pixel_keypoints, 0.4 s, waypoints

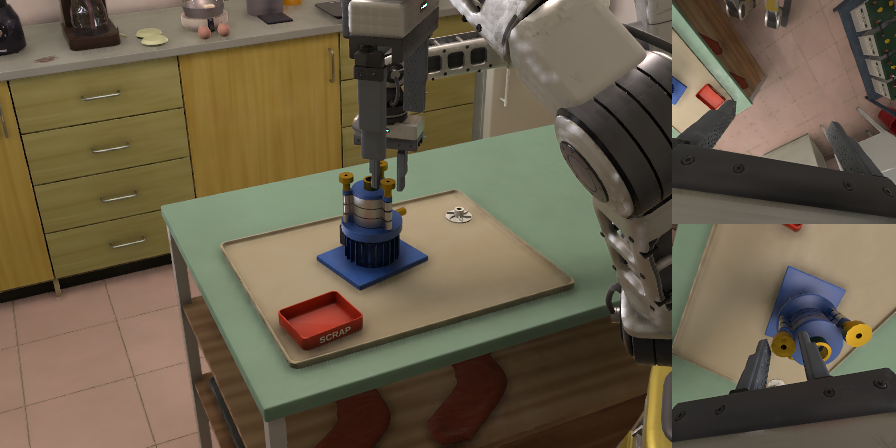R 92 -74 1391, 3 87 49, -94 -14 31, 34. L 55 -95 732, 3 87 49, -37 46 -81, 110. Base. Camera 804, -3 -87 -49

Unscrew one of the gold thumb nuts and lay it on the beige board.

R551340500557445490545427510 L559150500 B500500500
